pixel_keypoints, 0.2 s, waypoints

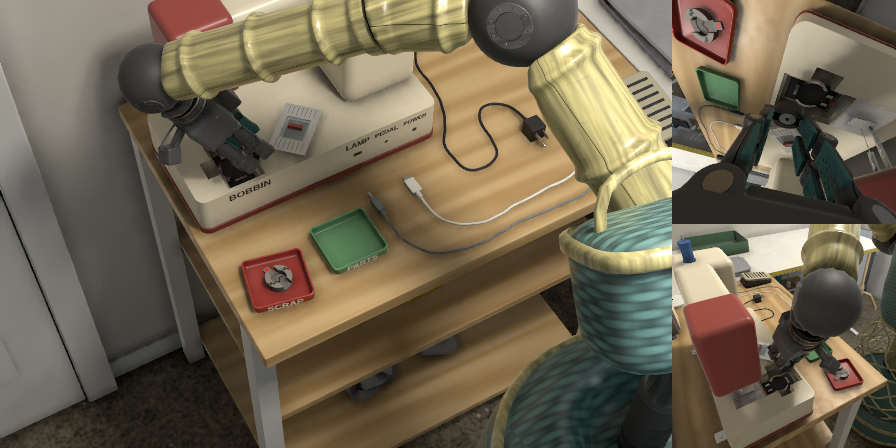R -127 -113 1597, 45 30 84, -51 -69 52, 35. Camera 1351, -1 -59 -81

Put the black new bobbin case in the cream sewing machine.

R353330513407396513392362511
